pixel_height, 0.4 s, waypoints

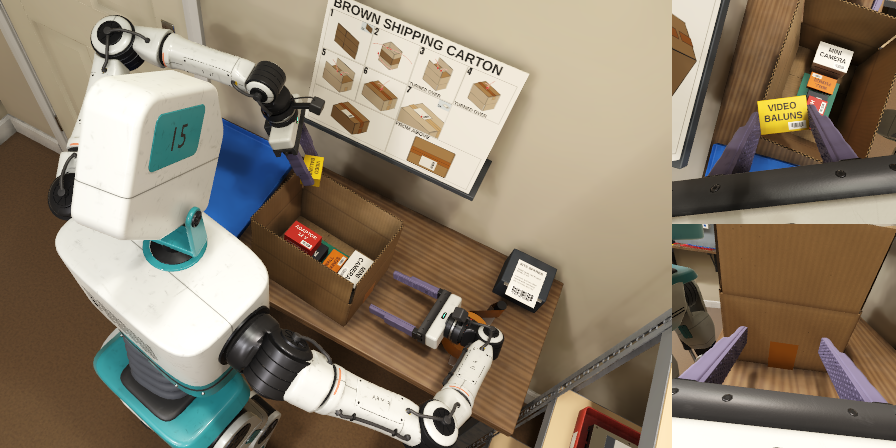R 232 1201 569, -80 24 55, 56 0 83, 100. L 31 988 769, 37 93 -4, -11 0 -99, 62. Base. Camera 1293, 8 84 53, 100 -9 0

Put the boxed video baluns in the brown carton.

R386292091500500500500 L339211282499550500490 B500500500
